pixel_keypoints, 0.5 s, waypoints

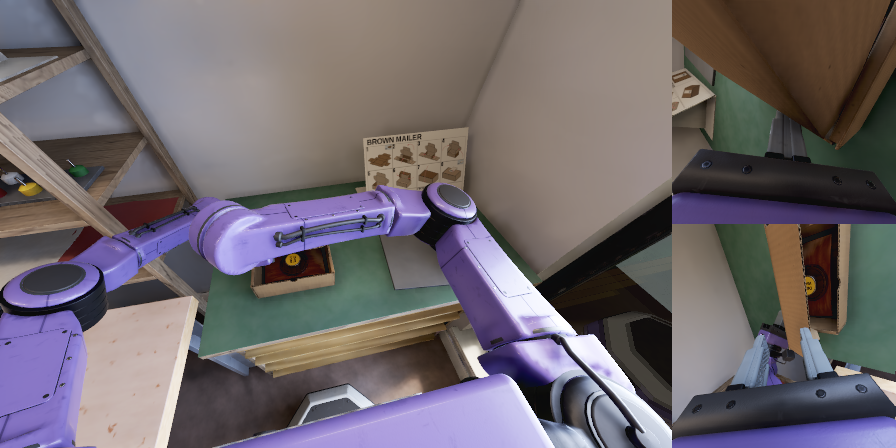R -151 32 488, -11 8 99, 15 99 -6, 40. L -206 61 745, 72 44 54, -68 63 38, 0. Base. Head -11 49. Camera 666, 0 -66 -75

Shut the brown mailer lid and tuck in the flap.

R416488546428487538431526524 L404503501435530503440522498 B500500500 E501500
